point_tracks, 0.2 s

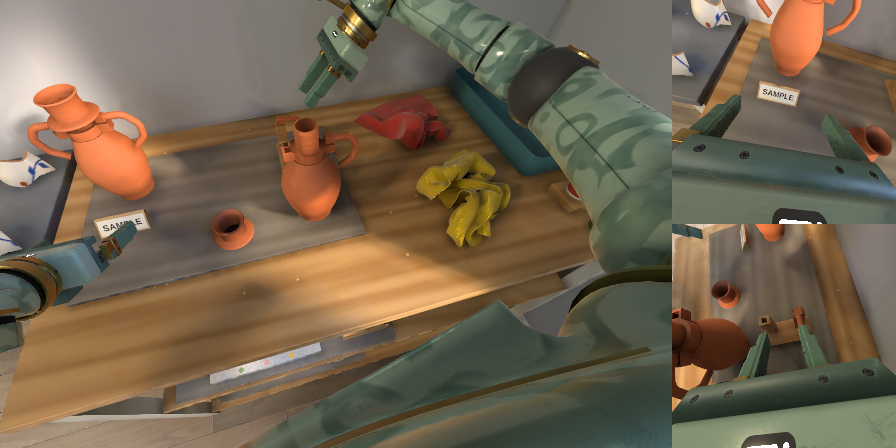R -53 -252 549, -64 57 51, -28 -80 54, 40. L -384 23 441, -23 -35 91, 96 -24 16, 110. Base. Camera 489, 0 -55 -84
0: (349.3, 35.1, 0.487)
1: (311.3, 100.6, 0.532)
2: (304.3, 83.6, 0.565)
10: (29.0, 278.8, 0.332)
11: (131.4, 227.8, 0.451)
12: (39.3, 248.6, 0.430)
base: (0.000, 0.000, 0.000)

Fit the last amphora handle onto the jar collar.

0: (334.1, 46.2, 0.516)
1: (299.6, 107.6, 0.563)
2: (293.9, 90.9, 0.595)
10: (28.8, 278.9, 0.332)
11: (131.3, 227.8, 0.451)
12: (39.3, 248.6, 0.430)
